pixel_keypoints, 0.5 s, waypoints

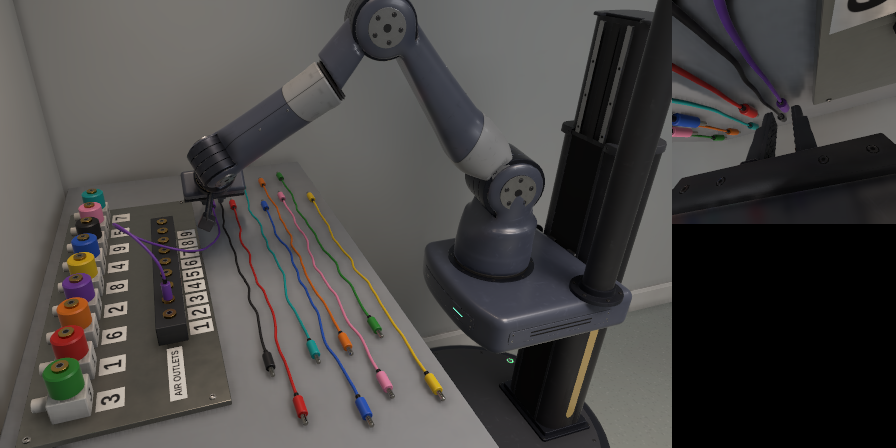R -250 -53 1075, -24 22 95, -95 14 -27, 21. Base. Camera 498, 0 -88 -48

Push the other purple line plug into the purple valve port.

R377436521381463516372463522 B500500500
